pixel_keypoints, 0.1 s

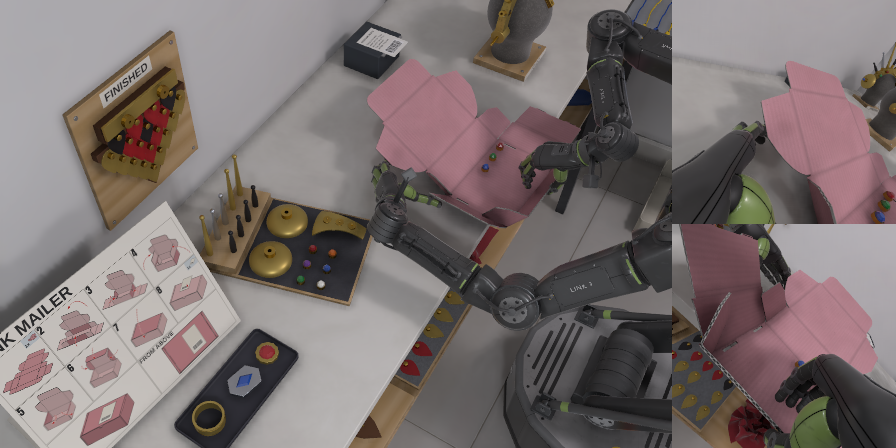R 456 -86 1640, -4 55 83, -90 -38 21, 31, tips 15 22 124, 21 67 126, 4 69 125, -12 68 122, -28 71 109. L 180 -92 1638, 70 -9 70, 62 57 -54, 96, tips 15 37 107, 21 -130 107, 4 -130 108, -12 -131 104, -31 -124 84. Base. Camera 1262, 0 -63 -77

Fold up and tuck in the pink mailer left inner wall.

R711388502708445501689434501t500499500i500494500m500495500r500494500l500495500 L543442500596459500561418500t500500500i500501500m500500501r500500500l500499499 B500500500
